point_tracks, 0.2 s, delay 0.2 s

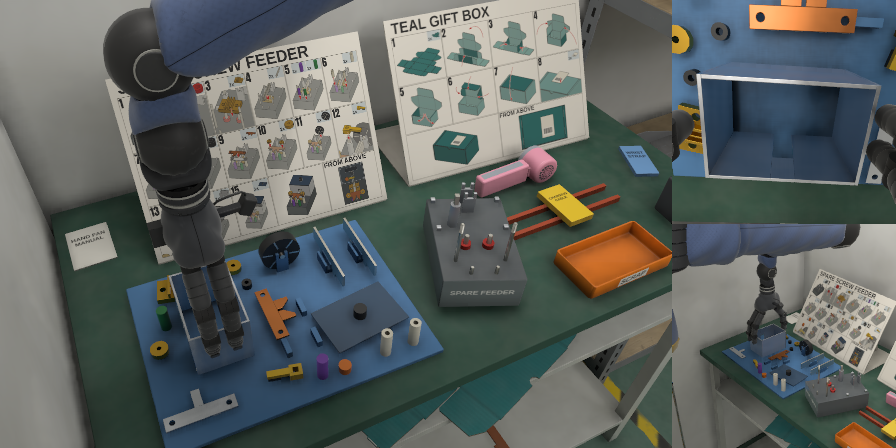R -178 100 831, 0 73 69, 40 63 -67, 138, tips 0 -81 176, 15 79 178, -15 79 178. Base. Camera 734, 0 -73 -69
0: (192.2, 233.4, 0.748)
1: (192.7, 257.3, 0.883)
2: (222.3, 338.6, 0.778)
3: (0.000, -0.081, 0.176)
4: (0.015, 0.079, 0.178)
5: (-0.015, 0.079, 0.178)
base: (0.000, 0.000, 0.000)

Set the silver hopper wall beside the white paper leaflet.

0: (192.0, 233.4, 0.748)
1: (194.5, 262.7, 0.875)
2: (219.5, 331.5, 0.786)
3: (0.000, -0.068, 0.176)
4: (0.015, 0.068, 0.178)
5: (-0.015, 0.068, 0.178)
